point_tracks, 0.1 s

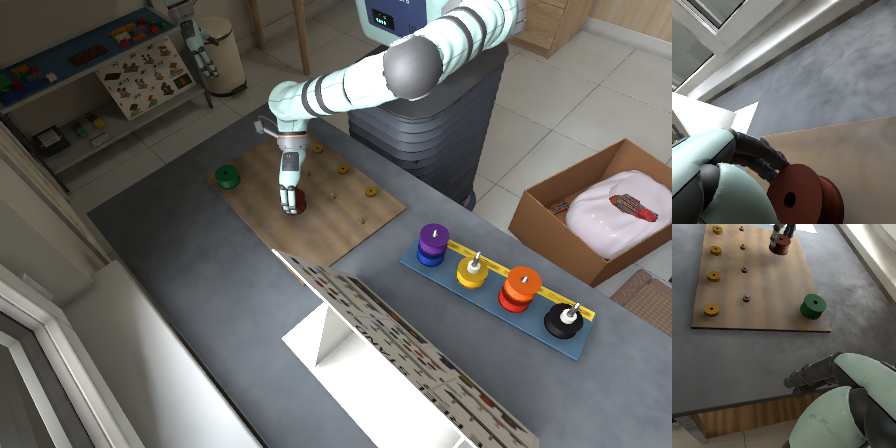R -321 -440 1112, 37 26 89, 5 95 -29, 81, tips 13 -10 103, 18 89 104, 3 90 105. L -95 -57 927, 7 60 80, 4 -80 60, 49, tips 12 -9 105, 20 -70 105, 5 -70 105. Base. Camera 1500, -7 -60 -80
0: (182.8, 26.6, 1.005)
1: (214.8, 41.5, 1.127)
2: (213.4, 73.3, 1.097)
3: (0.013, -0.010, 0.103)
4: (0.018, 0.089, 0.104)
5: (0.003, 0.090, 0.105)
10: (283.2, 158.2, 0.831)
11: (293.7, 185.8, 0.948)
12: (290.5, 209.6, 0.906)
13: (0.012, -0.009, 0.105)
14: (0.020, -0.070, 0.105)
15: (0.005, -0.070, 0.105)
base: (0.000, 0.000, 0.000)

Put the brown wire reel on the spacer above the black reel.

0: (183.0, 26.5, 1.004)
1: (214.9, 41.4, 1.126)
2: (213.5, 73.2, 1.096)
10: (299.9, 167.0, 0.797)
11: (308.2, 197.1, 0.909)
12: (306.6, 216.8, 0.876)
13: (0.013, -0.022, 0.104)
14: (0.019, -0.063, 0.105)
15: (0.005, -0.064, 0.104)
